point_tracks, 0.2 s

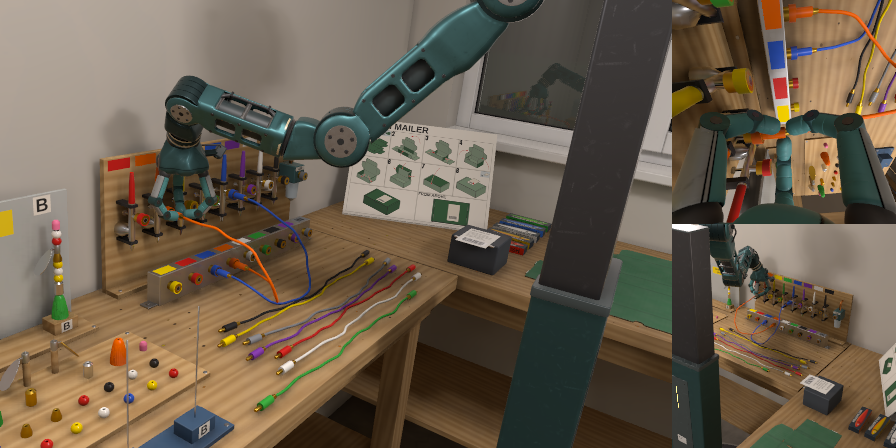R -291 -10 1162, -8 95 31, 38 31 -87, 13, tips 0 -14 136, 10 6 136, -17 10 137. Base. Camera 1403, 10 -94 -32
0: (181.6, 155.4, 1.125)
1: (179.9, 215.0, 1.176)
2: (182.7, 220.3, 1.147)
3: (0.000, -0.014, 0.136)
4: (0.010, 0.006, 0.136)
5: (-0.017, 0.010, 0.137)
base: (0.000, 0.000, 0.000)

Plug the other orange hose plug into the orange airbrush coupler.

0: (187.6, 150.8, 1.114)
1: (184.8, 209.4, 1.174)
2: (189.5, 218.3, 1.126)
3: (0.000, -0.027, 0.137)
4: (0.023, 0.013, 0.136)
5: (-0.025, 0.015, 0.137)
